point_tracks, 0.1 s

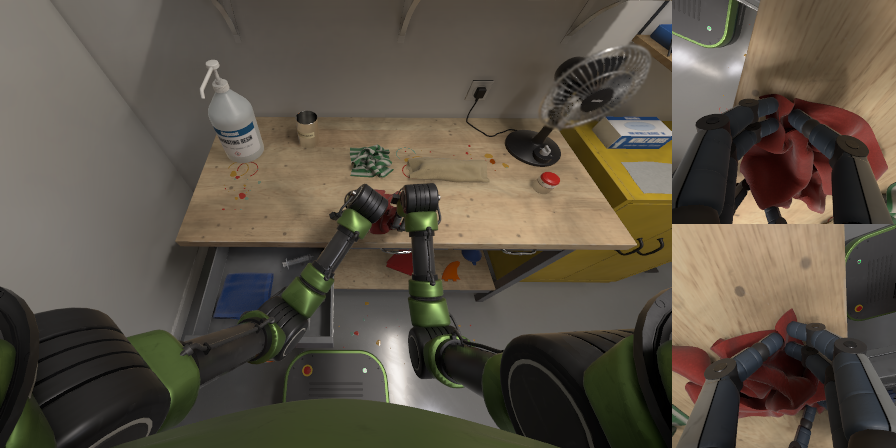R 201 -5 848, -7 52 85, -21 83 -52, 2, tips 0 -10 146, 12 11 146, -12 7 147. L 68 7 841, 7 50 86, -31 -81 50, 9, tips 0 13 145, 12 -14 146, -12 -12 146. Base. Head 0 58. Camera 1635, 0 -53 -85
0: (406.9, 200.2, 0.745)
1: (396.0, 218.9, 0.854)
2: (395.4, 224.4, 0.842)
3: (0.000, -0.010, 0.146)
4: (0.012, 0.011, 0.146)
5: (-0.012, 0.007, 0.147)
10: (356.0, 204.6, 0.737)
11: (354.3, 221.7, 0.848)
12: (357.4, 228.9, 0.834)
13: (0.000, 0.013, 0.145)
14: (0.012, -0.014, 0.146)
15: (-0.012, -0.012, 0.146)
base: (0.000, 0.000, 0.000)
head: (0.001, 1.013)

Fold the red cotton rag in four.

0: (406.7, 200.6, 0.748)
1: (395.8, 219.5, 0.855)
2: (395.3, 224.5, 0.845)
3: (0.000, -0.004, 0.145)
4: (0.012, 0.006, 0.146)
5: (-0.012, 0.000, 0.146)
10: (355.9, 205.1, 0.739)
11: (354.6, 223.3, 0.848)
12: (356.8, 228.2, 0.838)
13: (0.000, 0.008, 0.145)
14: (0.012, -0.011, 0.147)
15: (-0.012, -0.008, 0.146)
